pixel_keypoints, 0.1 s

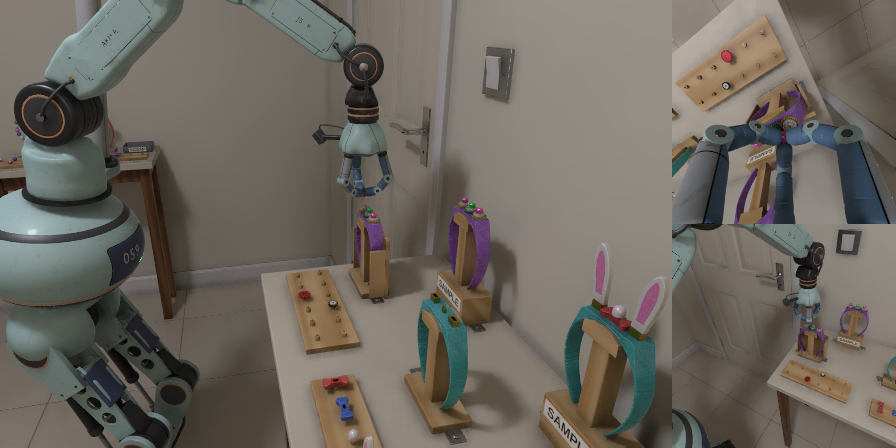R 54 -59 992, 2 92 38, 73 -27 62, 7, tips 0 -11 133, 10 6 132, -9 6 133. Base. Camera 526, -1 -92 -39

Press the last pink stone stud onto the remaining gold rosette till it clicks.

R529368508525456510532453506t500506496i493495494m508494494
